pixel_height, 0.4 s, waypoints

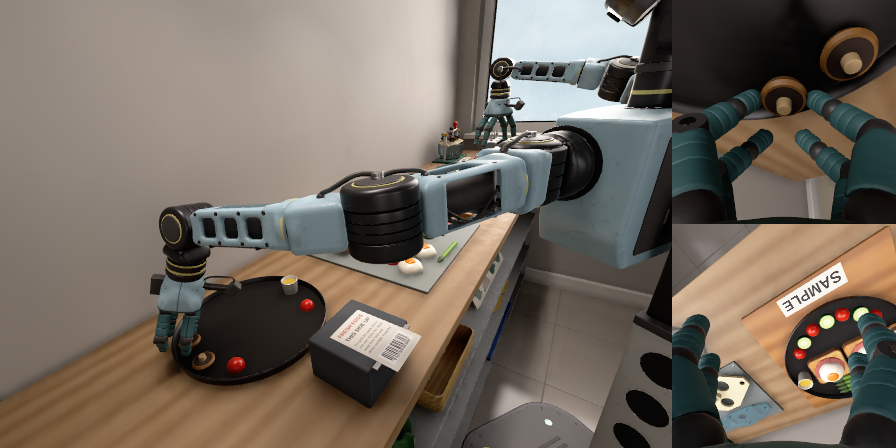R 533 199 1096, 0 100 0, -94 0 -35, 112, tips 19 -66 131, 19 66 131, -19 66 131, -19 -66 131. L -315 380 429, -33 94 -8, 22 0 -98, 33, tips 19 24 131, 19 -24 131, -19 -17 130, -19 18 130. Base. Camera 418, -3 39 92, 100 8 0

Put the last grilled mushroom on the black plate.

R494139219 L178343025500500501485t500497499i500505499m500498500r500502500 B500500500
